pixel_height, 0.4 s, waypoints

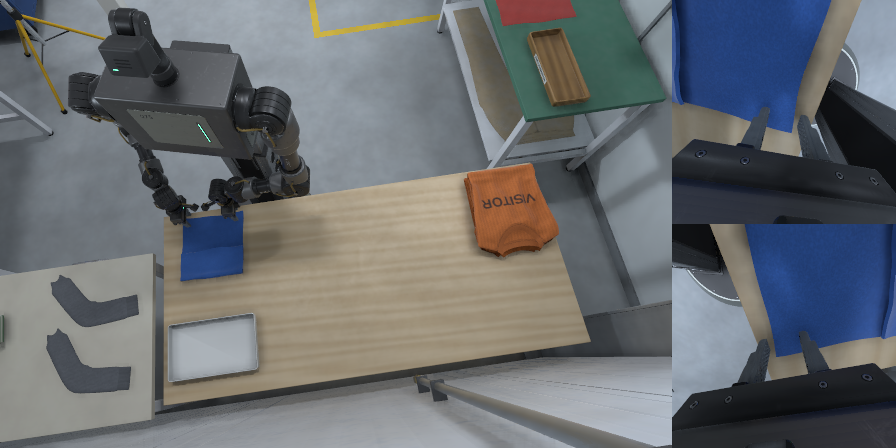R -707 1562 560, 1 100 -7, 13 -8 -99, 42. L -506 1563 585, 1 100 -7, -14 7 99, 40. Base. Camera 1590, -5 95 32, 100 5 0

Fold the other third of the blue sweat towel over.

R188220016500500500501 L235213014
